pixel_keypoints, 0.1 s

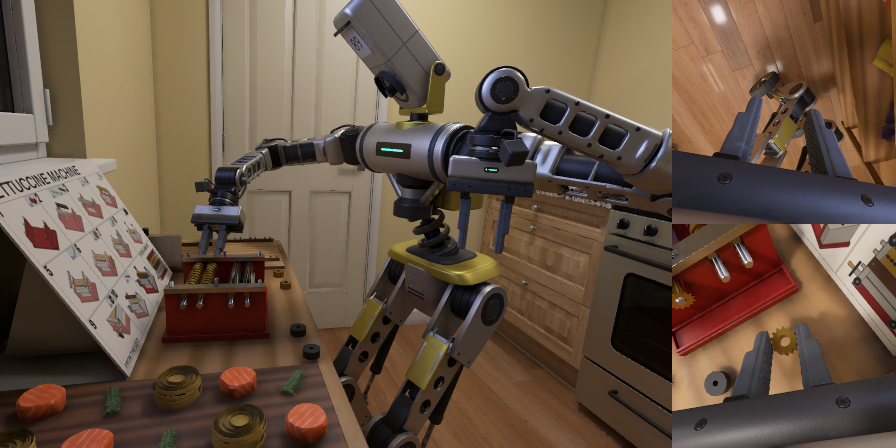R -282 72 896, -10 87 -48, -99 -5 11, 23. L 211 26 589, -5 97 22, -95 -11 29, 40. Base. Camera 341, 5 -97 -22

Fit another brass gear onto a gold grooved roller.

R386473500380535481372536482 L653402500 B500500500
